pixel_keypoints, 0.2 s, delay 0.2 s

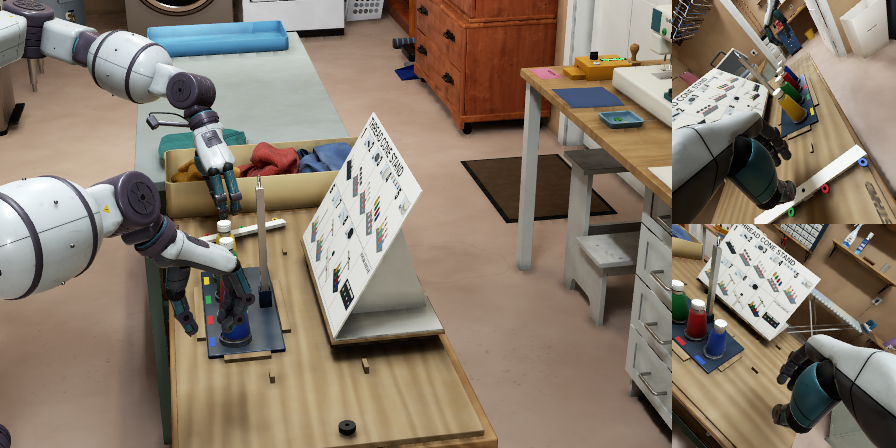R -196 148 1605, 2 91 41, 93 -16 33, 33, tips 21 31 153, 33 84 154, 9 85 154. L -238 -40 2218, 17 89 42, -45 -31 84, 34, tips 21 -31 153, 34 -85 155, 9 -85 155. Base. Camera 971, -2 -91 -41

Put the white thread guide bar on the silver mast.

R367537500358647500388638499t500500500i500500500m500500500 L386410514387482512395493515t500500500i500500500m500500500 B500500500
